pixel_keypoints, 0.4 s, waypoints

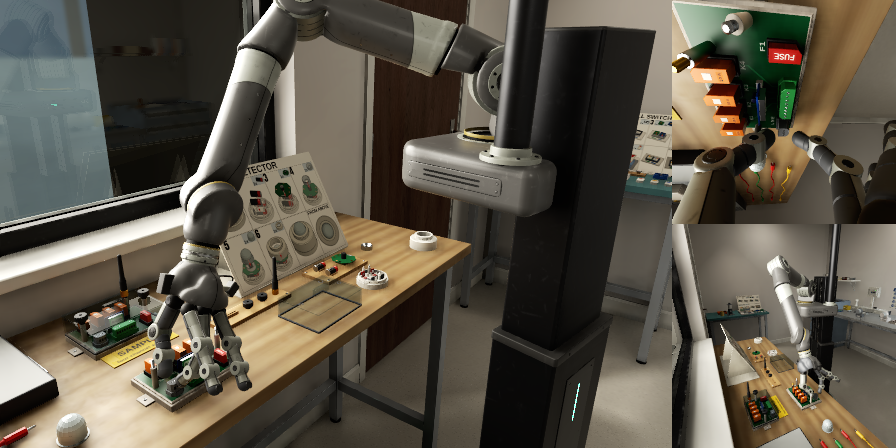R -260 235 824, -19 98 -7, 81 12 -57, 22, tips 0 -24 176, 30 124 157, 0 21 179, -30 124 158. Base. Camera 550, 1 -95 -32

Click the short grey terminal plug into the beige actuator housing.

R356597497330701500349714493t500492499i500500500m500508499r500500500 B500500500
